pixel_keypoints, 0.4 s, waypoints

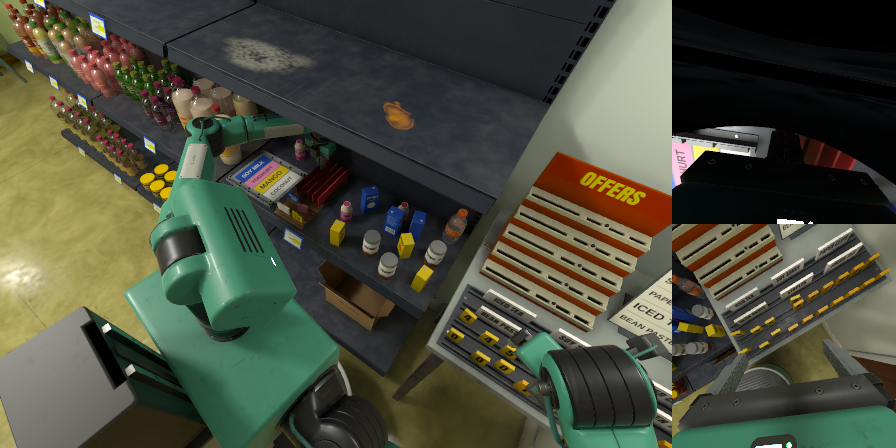R 331 238 507, 34 36 87, 54 68 -49, 110. L -57 -229 1257, -2 59 81, 81 48 -34, 3. Base. Camera 916, 2 -59 -81

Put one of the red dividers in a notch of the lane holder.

R729730500 L484373495486410497483409494 B500500500
